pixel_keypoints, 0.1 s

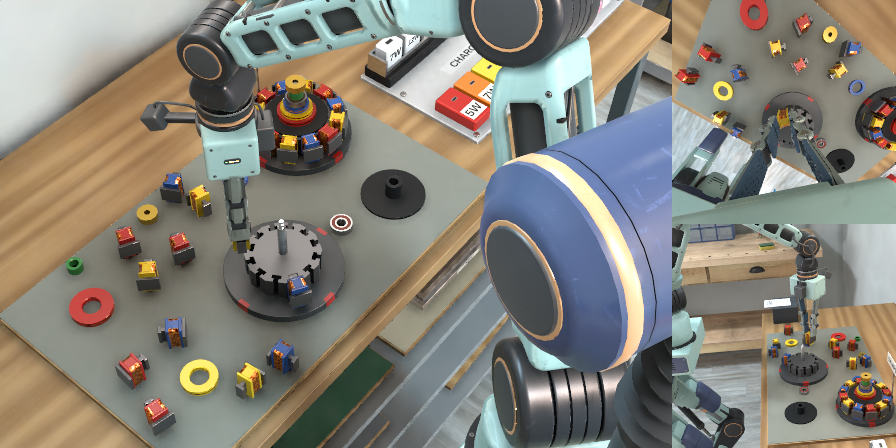R -122 -8 1247, -1 64 77, -17 -76 63, 19. Base. Camera 1106, 0 -64 -77

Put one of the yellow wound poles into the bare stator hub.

R426336520430447524431430514 B500500500
